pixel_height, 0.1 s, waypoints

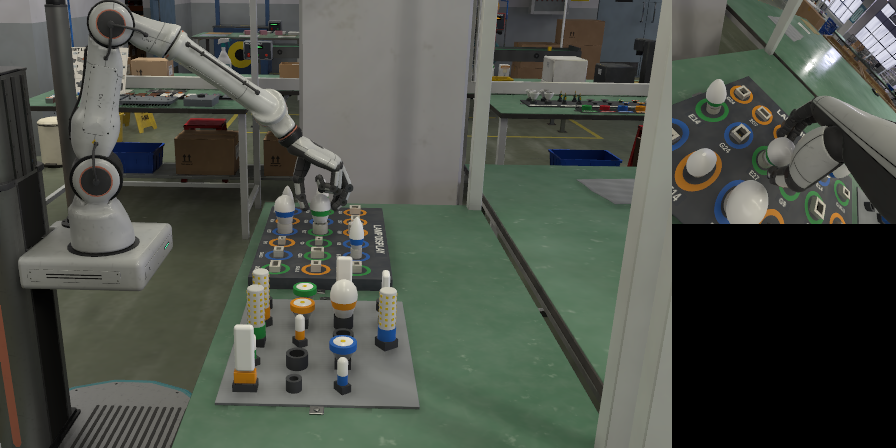R -35 558 1809, 0 100 -1, 98 0 21, 59, tips 22 26 177, 34 107 179, 9 106 178, -14 57 94, -30 56 85. Base. Camera 662, 0 32 95, 100 -1 0

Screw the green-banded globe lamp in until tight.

R320202106501487500500t500500500i499500500m500500500r500500500l500500500 B500500500
